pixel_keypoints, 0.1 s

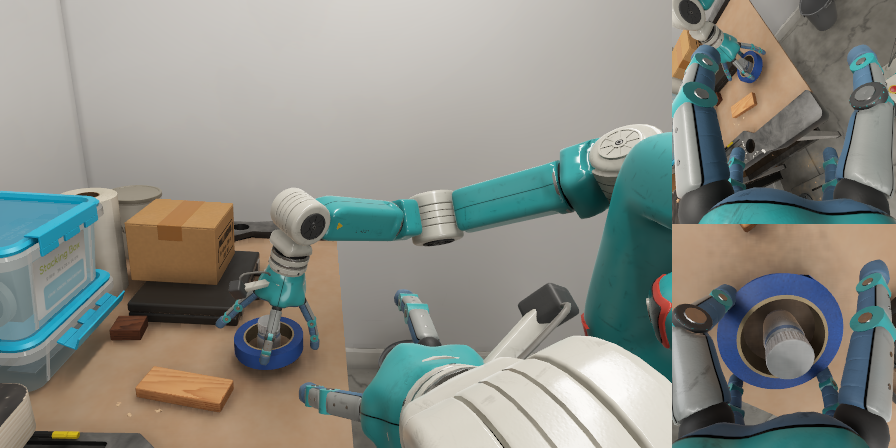R -108 181 726, -26 90 35, -1 -36 93, 103, tips 0 -58 124, 81 0 120, 0 58 124, -75 0 122. L 53 131 336, -5 25 97, 100 4 4, 126, tips 0 73 123, 73 0 123, 0 -73 123, -73 0 123. Camera 480, 6 -93 -36

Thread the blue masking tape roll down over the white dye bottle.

R450582509429706519438647499t500541492i500500500m500440481r500500500 L617798500662758500473751500
